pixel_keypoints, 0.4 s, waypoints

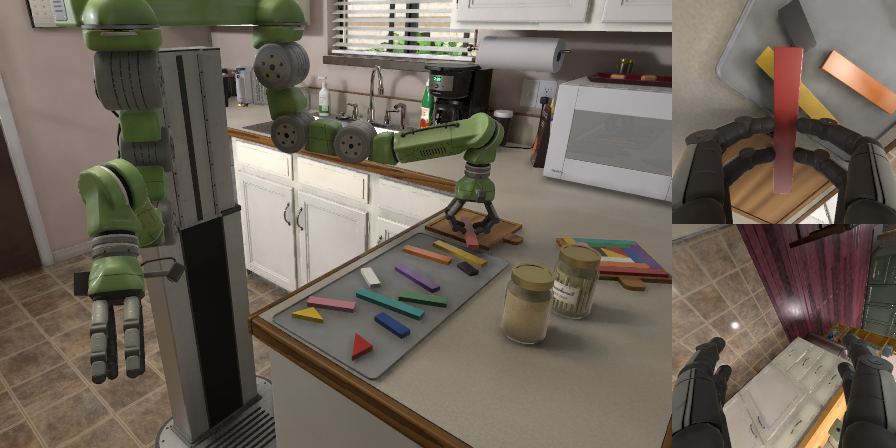R -285 193 621, 16 96 -23, 33 -27 -91, 126, tips 18 -74 147, 18 74 147, -18 74 147, -18 -74 147. L 339 20 1183, 0 92 40, -99 -6 12, 18, tips 18 18 131, 18 -16 131, -18 -16 131, -18 18 131. Base. Camera 1517, 0 -91 -41

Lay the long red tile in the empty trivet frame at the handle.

R282581500291713500281715500i500500500m500500500r500500500 L659435548649498550657501544t500494497i500511494m500511494r500487493 B500500500
